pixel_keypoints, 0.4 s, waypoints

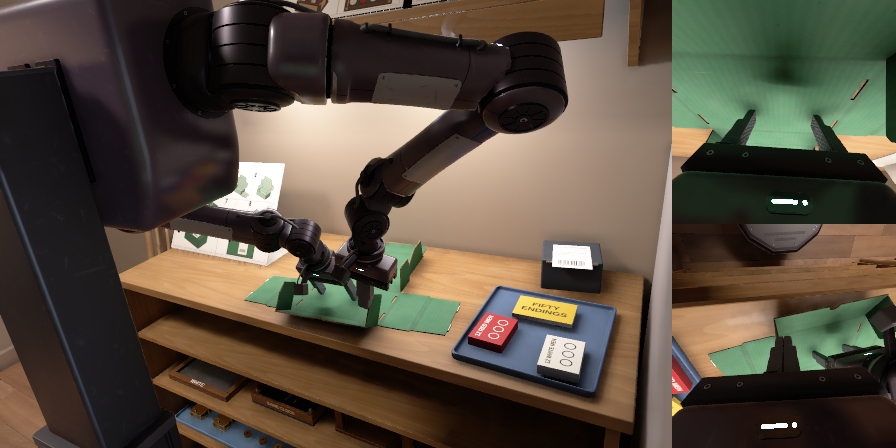R 58 154 943, 2 79 61, -88 -28 39, 0. L 3 163 1131, 35 64 69, -85 -9 51, 80. Base. Camera 1368, -12 -93 -35

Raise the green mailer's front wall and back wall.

R553520521555591517543585520 L481561503481600503518611499 B500500500
